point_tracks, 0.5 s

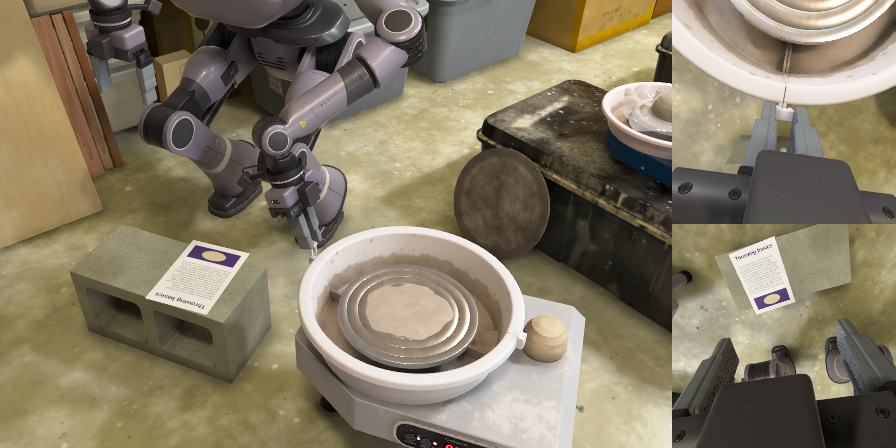R -381 -244 1245, 0 79 61, -88 -29 37, 94. L -49 27 1259, 28 84 45, -51 53 -67, 16. Camera 1216, 0 -79 -61
0: (112.7, 25.7, 1.171)
1: (150.3, 96.1, 1.224)
2: (102.3, 82.7, 1.266)
10: (288.0, 180.8, 1.205)
11: (303.0, 243.1, 1.247)
12: (313.7, 232.2, 1.271)

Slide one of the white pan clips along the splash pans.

0: (112.6, 25.6, 1.171)
1: (150.2, 96.1, 1.223)
2: (102.2, 82.6, 1.266)
10: (287.4, 180.9, 1.205)
11: (304.9, 240.7, 1.252)
12: (310.8, 234.7, 1.266)
